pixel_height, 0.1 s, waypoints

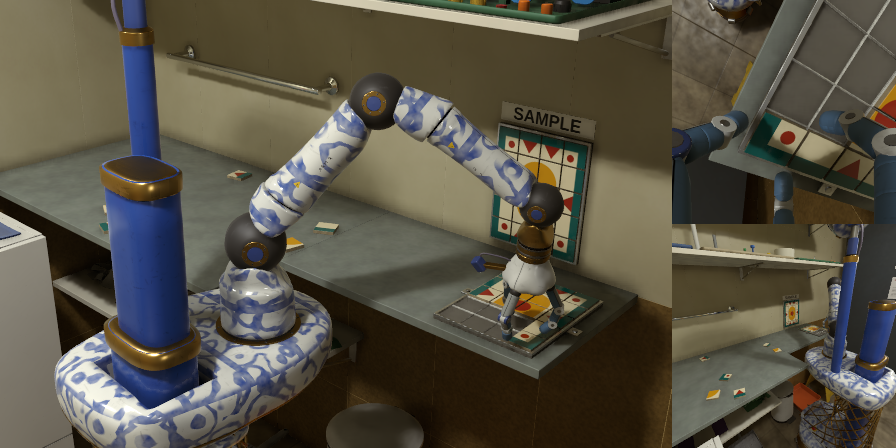R 342 791 1401, -2 99 16, 68 -10 72, 68, tips 0 -42 147, 36 21 147, -36 21 146. Base. Camera 838, 0 39 92, 100 -1 0

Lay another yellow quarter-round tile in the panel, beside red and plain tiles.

R478298057499500501501t500500500i500500500m500500500 B500500500
